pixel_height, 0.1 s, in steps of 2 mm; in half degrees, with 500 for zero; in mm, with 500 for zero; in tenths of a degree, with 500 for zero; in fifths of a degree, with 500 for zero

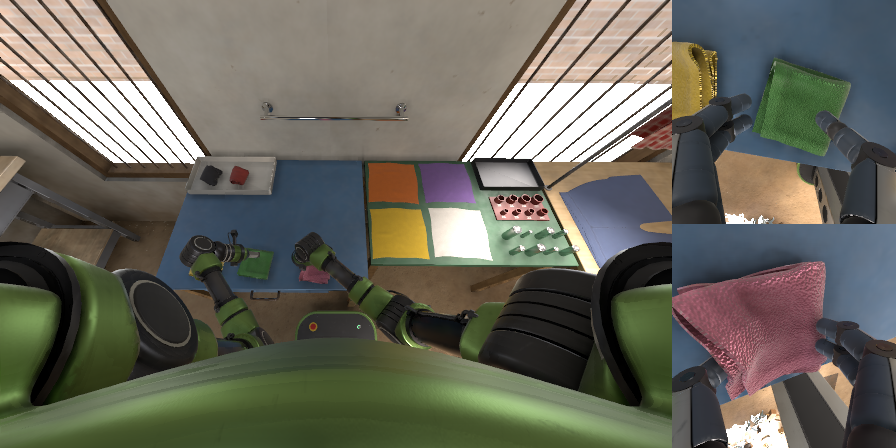R -82 913 263, 31 95 -2, 95 -31 -8, 62, tips 0 -40 144, 12 40 146, -12 40 146. L -362 852 289, -10 96 25, 99 9 6, 65, tips 0 42 145, 12 -40 146, -12 -40 146. Base. Head 0 63. Camera 1705, 0 89 45, 100 0 0

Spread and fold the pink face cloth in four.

R316266396499500492510t500489501i500499501m500499501 L244255426500500500501t500500500i500500500m500500500 B500500500 E501500
